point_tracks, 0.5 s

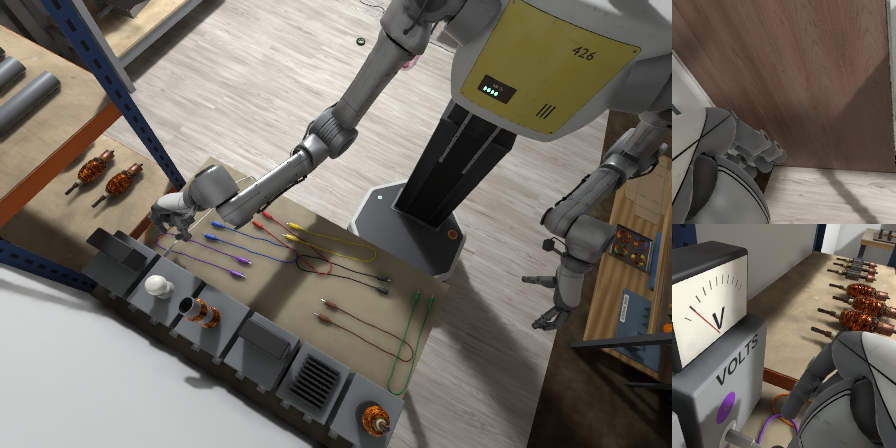R -419 28 863, -26 72 64, -91 -41 9, 13, tips 16 30 122, 18 72 124, 7 47 80, -11 44 71. L 524 208 908, -29 40 87, -11 -92 38, 104, tips 9 10 133, 25 -112 135, 7 -113 135, -11 -113 131. Base. Camera 1720, 8 -39 -92
0: (168.0, 197.8, 0.786)
1: (176.3, 236.7, 0.861)
2: (165.1, 231.4, 0.864)
3: (0.016, 0.030, 0.122)
4: (0.018, 0.072, 0.124)
5: (0.007, 0.047, 0.080)
6: (-0.011, 0.044, 0.071)
10: (570.4, 290.5, 0.803)
11: (523.1, 278.0, 0.932)
12: (538.4, 324.4, 0.884)
13: (0.009, 0.010, 0.133)
14: (0.025, -0.112, 0.135)
15: (0.007, -0.113, 0.135)
16: (-0.011, -0.113, 0.131)
base: (0.000, 0.000, 0.000)

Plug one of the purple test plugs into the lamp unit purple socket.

0: (170.7, 197.7, 0.785)
1: (192.1, 236.3, 0.861)
2: (178.6, 237.8, 0.857)
3: (0.016, 0.029, 0.122)
10: (570.4, 290.5, 0.803)
11: (523.0, 278.0, 0.932)
12: (538.4, 324.4, 0.884)
